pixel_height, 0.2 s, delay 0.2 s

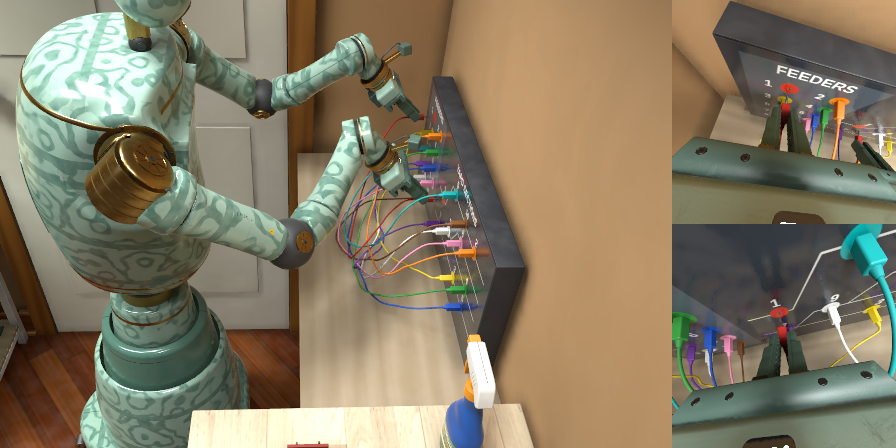R 225 876 1107, 71 71 2, 2 0 -100, 11. L 214 786 1297, 70 71 6, 9 0 -100, 11. Base. Camera 1026, 3 66 75, 100 -4 0

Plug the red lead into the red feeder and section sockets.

R422195150500500500489 L413112240500500500489 B500500500
